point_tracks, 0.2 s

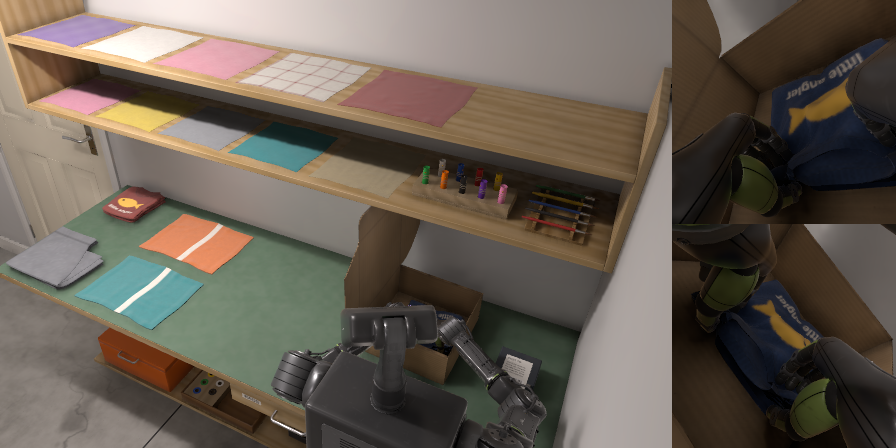R 326 387 1798, 4 79 62, 11 -62 78, 25, tips 15 27 124, 21 66 125, 4 67 125, -12 69 121, -27 68 109. L 216 352 1844, 5 78 63, -13 63 -77, 25, tips 15 -26 125, 21 -66 125, 4 -66 126, -13 -66 122, -28 -68 109. Base. Camera 1384, 0 -82 -58
0: (441.6, 320.1, 1.724)
1: (439.0, 351.8, 1.780)
2: (438.5, 340.6, 1.815)
3: (0.015, 0.027, 0.124)
4: (0.021, 0.066, 0.125)
5: (0.004, 0.067, 0.125)
6: (-0.012, 0.069, 0.121)
7: (-0.027, 0.068, 0.109)
10: (402.9, 306.5, 1.769)
11: (401.8, 337.6, 1.827)
12: (402.3, 326.7, 1.861)
13: (0.015, -0.026, 0.125)
14: (0.021, -0.066, 0.125)
15: (0.004, -0.066, 0.126)
16: (-0.013, -0.066, 0.122)
17: (-0.028, -0.068, 0.109)
base: (0.000, 0.000, 0.000)

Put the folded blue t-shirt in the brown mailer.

0: (441.6, 320.1, 1.724)
1: (439.0, 352.2, 1.779)
2: (438.4, 340.0, 1.817)
3: (0.015, 0.024, 0.124)
4: (0.021, 0.069, 0.125)
5: (0.004, 0.072, 0.125)
6: (-0.012, 0.074, 0.121)
7: (-0.027, 0.072, 0.109)
10: (402.9, 306.5, 1.769)
11: (401.9, 337.8, 1.826)
12: (402.4, 326.5, 1.862)
13: (0.015, -0.025, 0.125)
14: (0.021, -0.069, 0.125)
15: (0.004, -0.069, 0.126)
16: (-0.013, -0.069, 0.122)
17: (-0.028, -0.072, 0.109)
